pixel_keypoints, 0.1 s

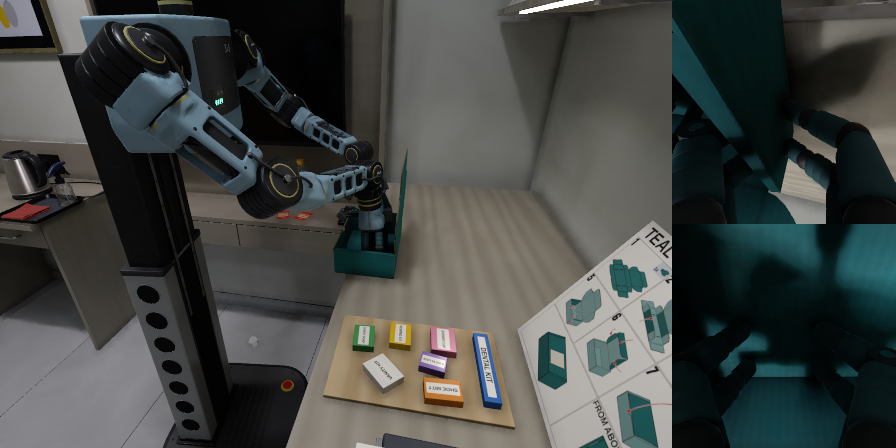R 110 75 973, 18 89 42, 23 -45 86, 51, tips 19 -35 131, 19 32 131, -19 33 131, -19 -33 131. L 144 -4 1093, 35 93 10, 34 -23 91, 4, tips 18 5 128, 19 -15 128, -19 -14 129, -19 5 127. Base. Camera 1389, -2 -89 -46

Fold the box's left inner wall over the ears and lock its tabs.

R533485502538556499542533506t500502501i500503500m500501500r500500501 L534442509546497495546498502t500483490i500516492m500530482r500477486 B500500500
